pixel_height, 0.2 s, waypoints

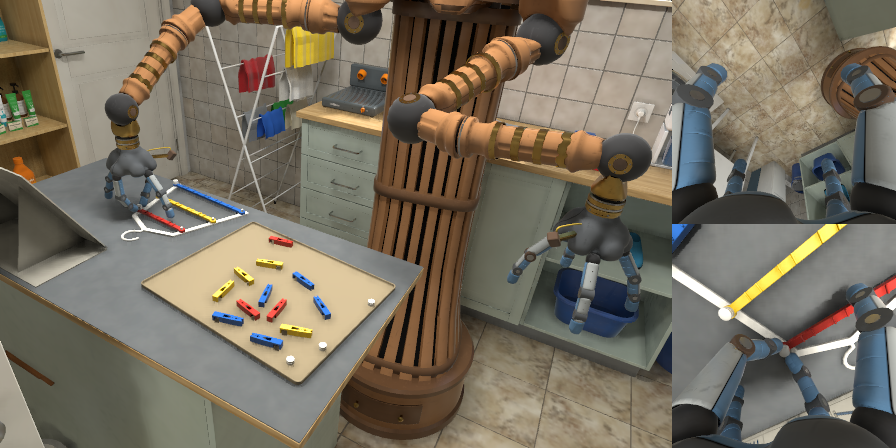R -543 673 1213, 0 100 0, -40 0 -92, 13, tips 0 -16 179, 116 0 177, 0 16 178, -116 0 177. L 502 555 737, 0 100 0, -95 0 32, 195, tips 0 110 179, 110 0 179, 0 -110 179, -110 0 179. Base. Camera 704, 3 50 86, 100 -6 0

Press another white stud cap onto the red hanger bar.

R137203032500500500503t500498500i501500499m500502500r499500500 L570289150500500500500 B500500500
